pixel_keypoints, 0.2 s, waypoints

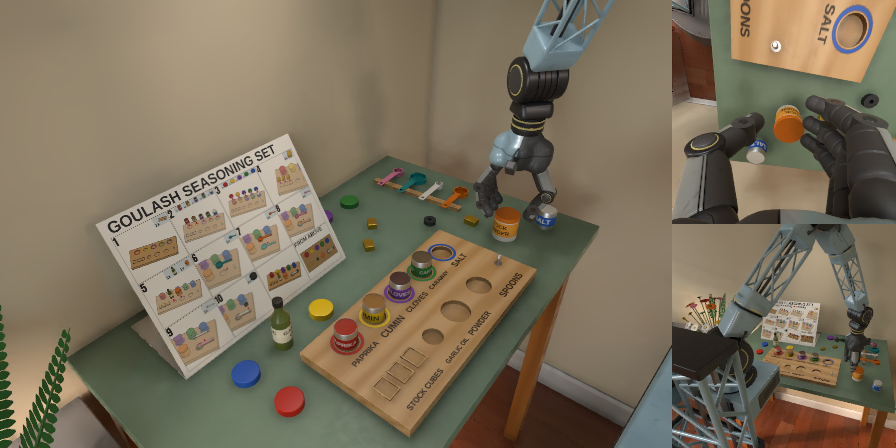R 376 -38 1031, 4 82 57, -83 -30 48, 52, tips 0 -39 176, 30 37 178, 0 36 179, -30 37 178. Camera 686, -5 -82 -58

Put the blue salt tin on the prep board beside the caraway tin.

R704388522711469519675454523t500500500i500500500m500500500r500500500
